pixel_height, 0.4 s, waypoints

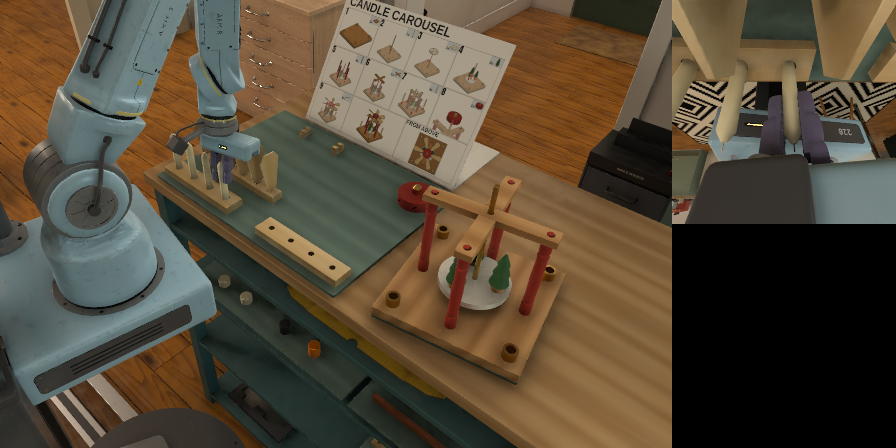R -213 631 876, -8 98 -16, 89 0 -46, 12. Base. Camera 710, 1 65 76, 100 -1 0

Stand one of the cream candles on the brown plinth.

R216158112500500500488
